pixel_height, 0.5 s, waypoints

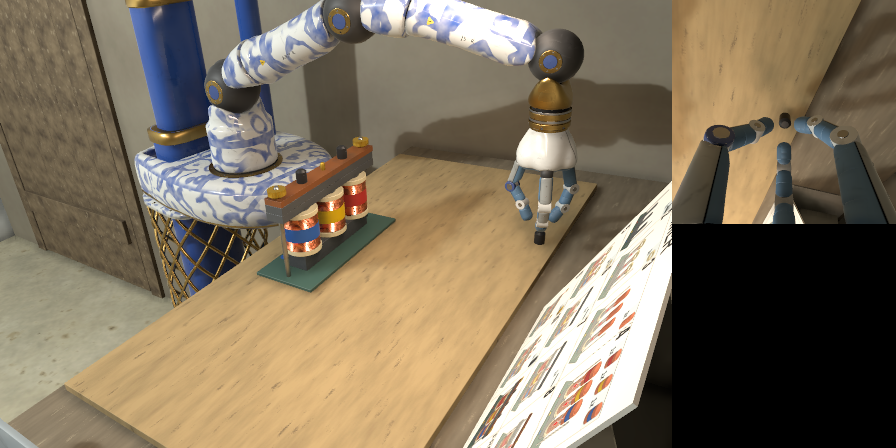R 292 437 820, 0 100 0, 71 0 -71, 29, tips 0 -22 146, 19 11 147, -19 11 147. Base. Camera 498, -4 46 89, 100 9 0

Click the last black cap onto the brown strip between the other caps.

R538232030500501500503t500498501i501501500m499501500 B500500500
